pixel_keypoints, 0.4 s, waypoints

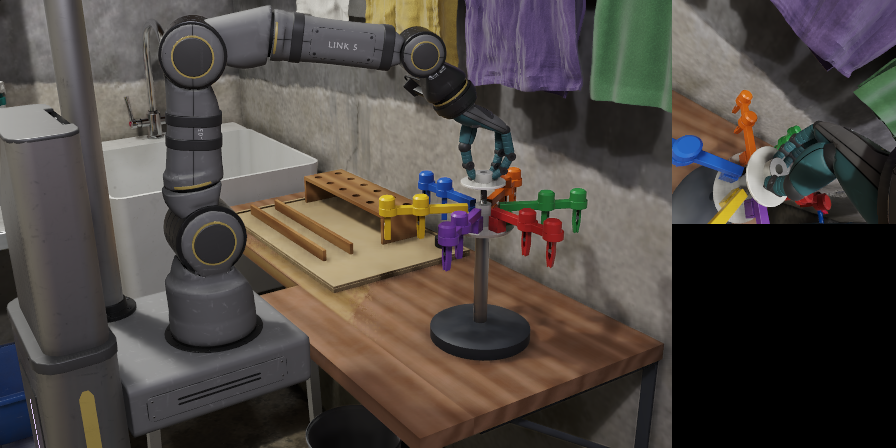R 226 -80 1217, 3 94 35, 98 -9 15, 19, tips 13 20 105, 18 52 106, 4 52 105. Base. Camera 632, -3 -94 -34

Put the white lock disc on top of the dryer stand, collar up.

R649308502638425502654424500t502521494i499487495m500492497 B500501500
